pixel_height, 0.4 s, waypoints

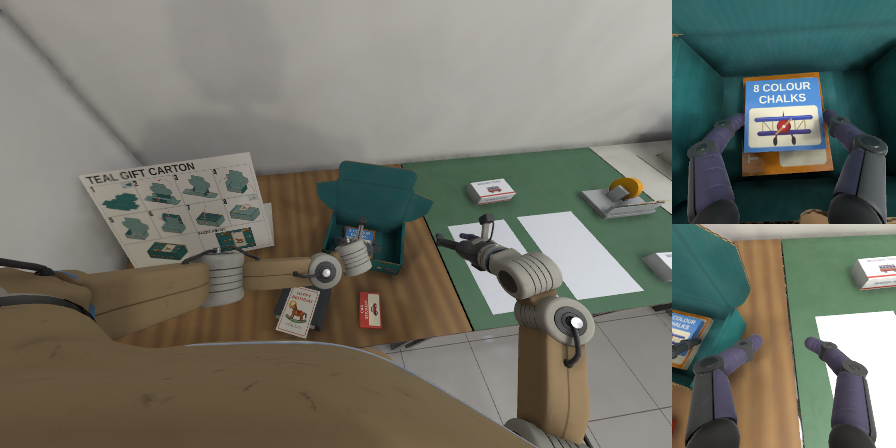R 318 523 322, -4 67 74, 100 3 2, 49, tips 0 -34 146, 0 32 146. L 70 627 363, 14 78 61, 97 0 -23, 90, tips 0 53 146, 0 -54 147. Base. Head 14 55. Camera 656, 0 82 57, 100 0 0

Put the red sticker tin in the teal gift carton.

R451236134t500500500i500500500 L358236068500501500510t500506500i500494500 B500500500
